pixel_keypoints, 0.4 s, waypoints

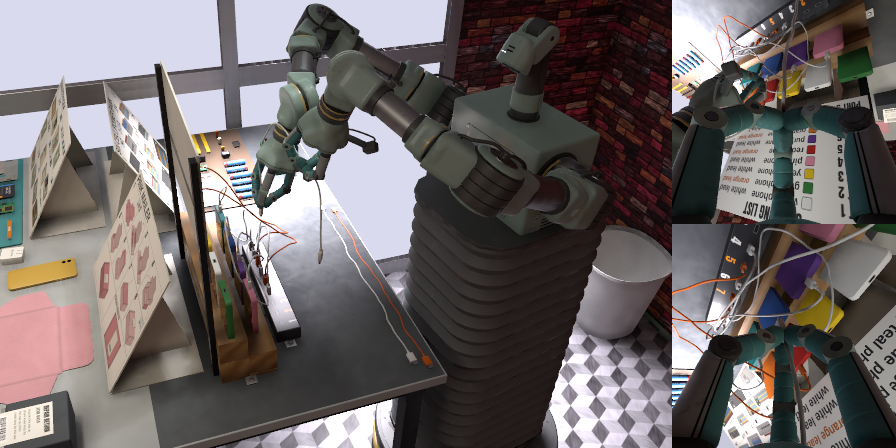R -159 -50 1491, -36 84 41, -87 -15 -47, 0, tips 0 -8 146, 7 4 147, -7 4 147. L -59 -105 1306, -35 59 73, 27 81 -52, 0, tips 0 7 134, 7 -4 134, -6 -5 134. Base. Camera 1116, 3 -81 -59

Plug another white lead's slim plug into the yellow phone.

R389394466380468471371466473t500507496i489494493m511494493 L478383516463448521455433518t500493495i492505494m508505494 B500500500
